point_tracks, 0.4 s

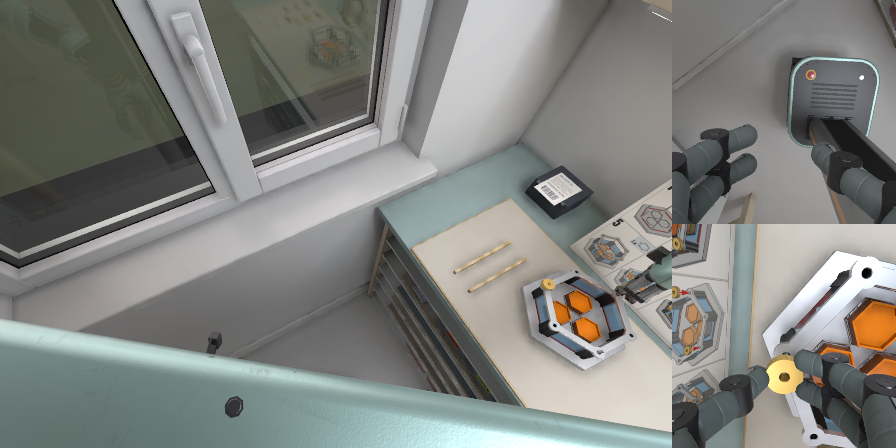R 674 146 731, 1 52 86, -79 52 -31, 17, tips 0 -19 145, 12 15 146, -12 15 147. L -225 330 641, 0 52 86, 99 13 -8, 38, tips 0 28 146, 12 -27 147, -12 -27 147. Base. Camera 826, 0 -52 -86
0: (677.6, 265.6, 0.628)
1: (634.0, 282.1, 0.737)
2: (625.7, 291.6, 0.725)
3: (0.000, -0.019, 0.145)
4: (0.012, 0.015, 0.146)
5: (-0.012, 0.015, 0.147)
10: (201.3, 382.3, 0.538)
11: (236.6, 390.1, 0.639)
12: (208.7, 385.1, 0.643)
13: (0.000, 0.028, 0.146)
14: (0.012, -0.027, 0.147)
15: (-0.012, -0.027, 0.147)
base: (0.000, 0.000, 0.000)

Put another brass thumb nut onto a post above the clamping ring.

0: (678.3, 267.4, 0.628)
1: (632.2, 285.0, 0.735)
2: (627.2, 290.8, 0.728)
3: (0.000, -0.008, 0.141)
4: (0.012, 0.007, 0.143)
5: (-0.012, 0.006, 0.143)
10: (201.2, 382.1, 0.538)
11: (236.7, 389.9, 0.639)
12: (208.7, 385.0, 0.643)
